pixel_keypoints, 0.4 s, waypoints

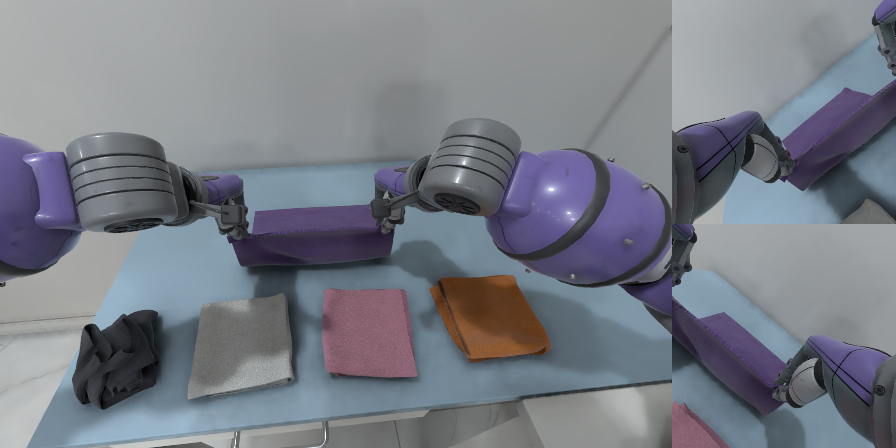R 82 -3 473, -1 63 77, -23 -75 62, 0, tips 17 38 125, 22 52 126, 5 50 127, -12 47 122. L -155 10 456, 1 63 77, -5 77 -63, 0, tips 14 -41 124, 21 -45 124, 5 -51 127, -12 -47 122. Base. Head -6 46. Camera 1277, 0 -70 -72

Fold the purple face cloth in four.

R555385576548481550544469551t502535483i497479490m500487493r500501500 L388394579406491552410479552t505468484i497516491m500513493r500500500 B500500500 E500500
